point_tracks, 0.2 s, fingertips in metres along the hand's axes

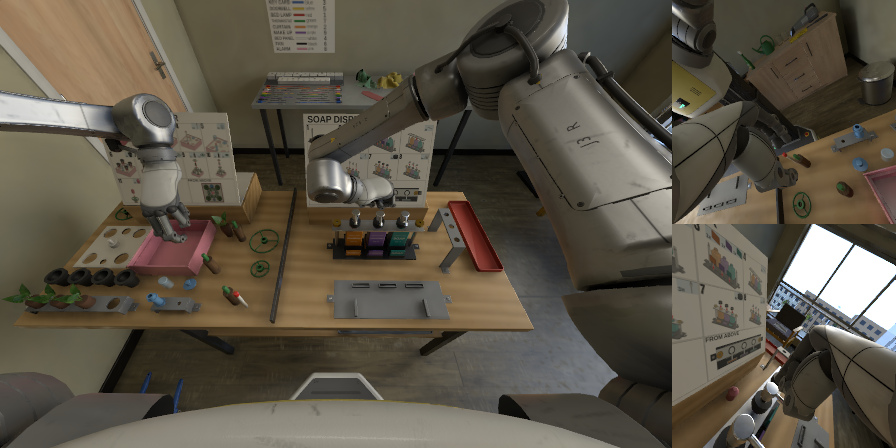R 127 -53 652, 28 46 84, 90 -42 -8, 0, tips 22 47 87, 19 51 134, 6 47 80, -11 43 71. L -367 7 528, 0 64 77, -20 -75 63, 41, tips 14 -22 134, 26 -79 136, 6 -79 135, -11 -43 71. Base. Head 0 50. Camera 683, 0 -64 -77
0: (373.0, 179.1, 0.551)
1: (375.6, 206.2, 0.653)
2: (381.9, 203.2, 0.651)
3 thumb: (0.022, 0.047, 0.087)
4 index: (0.019, 0.051, 0.134)
5 middle: (0.006, 0.047, 0.080)
6 ring: (-0.011, 0.043, 0.071)
10: (146.1, 186.8, 0.436)
11: (182.1, 216.3, 0.547)
12: (176.0, 236.1, 0.508)
13 thumb: (0.014, -0.022, 0.134)
14 index: (0.026, -0.079, 0.136)
15 middle: (0.006, -0.079, 0.135)
16 ring: (-0.011, -0.043, 0.071)
base: (0.000, 0.000, 0.000)
head: (0.001, 0.874)

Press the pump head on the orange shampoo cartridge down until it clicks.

0: (371.2, 179.3, 0.551)
1: (374.0, 206.3, 0.653)
2: (380.4, 203.3, 0.651)
3 thumb: (0.023, 0.048, 0.087)
10: (146.2, 187.1, 0.436)
11: (182.1, 216.5, 0.547)
12: (176.0, 236.3, 0.508)
13 thumb: (0.014, -0.021, 0.134)
head: (0.002, 0.873)
